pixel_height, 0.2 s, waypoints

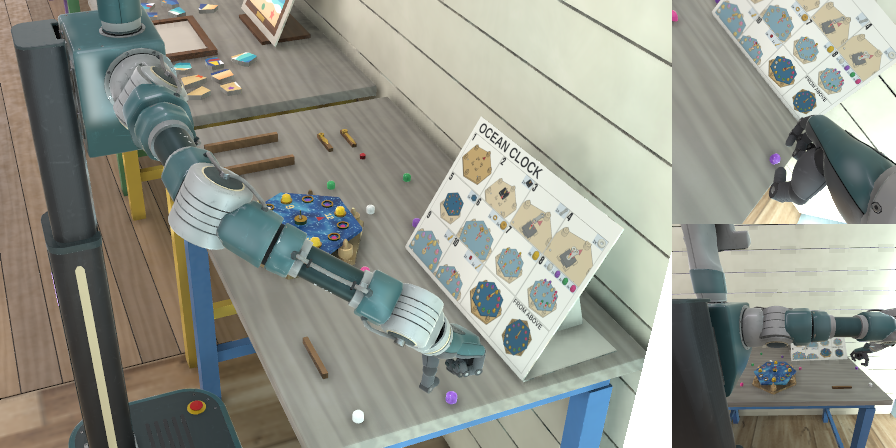R 174 1003 1072, 1 100 -2, 73 1 68, 21, tips 17 22 106, 17 72 107, 6 44 74, -10 40 66, -21 39 60. Base. Camera 1049, 0 55 83, 100 0 0

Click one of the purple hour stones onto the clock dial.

R448384044499505499501t500500501i500500500m500500500r500500500l500500500 B500500500
